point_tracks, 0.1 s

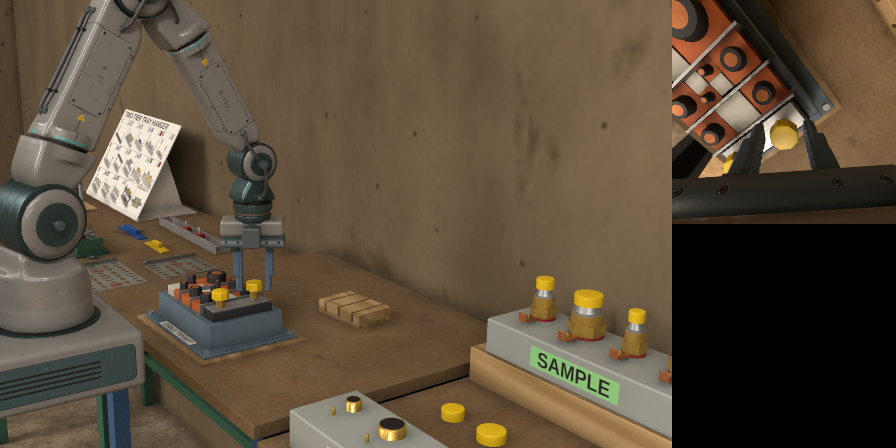R -147 107 1635, 0 97 25, 100 0 1, 40. Base. Camera 629, 1 -97 -26
0: (251.9, 217.6, 1.605)
1: (236.3, 282.4, 1.634)
2: (269.9, 282.4, 1.635)
base: (0.000, 0.000, 0.000)

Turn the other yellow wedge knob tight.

0: (251.9, 217.6, 1.604)
1: (236.2, 282.9, 1.632)
2: (269.9, 282.0, 1.637)
